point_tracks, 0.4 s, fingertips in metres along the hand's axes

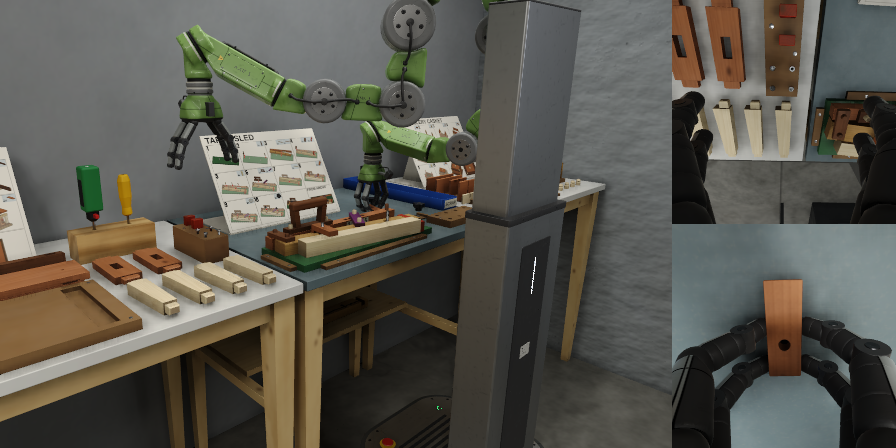R 118 -54 1731, -1 96 27, -78 16 -61, 22, tips 18 -19 147, 18 20 147, -18 20 146, -18 -19 146. L -311 -152 1227, -1 96 27, 73 -18 66, 126, tips 18 74 147, 18 -74 147, -18 -74 147, -18 74 147. Base. Camera 436, 1 -96 -27
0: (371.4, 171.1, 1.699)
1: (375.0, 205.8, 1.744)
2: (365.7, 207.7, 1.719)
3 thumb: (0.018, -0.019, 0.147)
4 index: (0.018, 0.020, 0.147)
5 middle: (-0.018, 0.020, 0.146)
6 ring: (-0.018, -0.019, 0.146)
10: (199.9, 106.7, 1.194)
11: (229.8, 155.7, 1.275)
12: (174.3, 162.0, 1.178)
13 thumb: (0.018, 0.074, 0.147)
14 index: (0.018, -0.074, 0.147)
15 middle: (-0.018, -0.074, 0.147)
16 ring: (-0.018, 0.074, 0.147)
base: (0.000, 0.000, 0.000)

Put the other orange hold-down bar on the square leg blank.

0: (371.7, 157.0, 1.686)
1: (373.7, 192.6, 1.727)
2: (367.7, 193.7, 1.710)
3 thumb: (0.018, -0.001, 0.140)
4 index: (0.018, -0.004, 0.137)
5 middle: (-0.018, -0.003, 0.137)
6 ring: (-0.018, 0.002, 0.137)
10: (199.8, 106.7, 1.194)
11: (229.8, 155.7, 1.275)
12: (174.3, 162.0, 1.178)
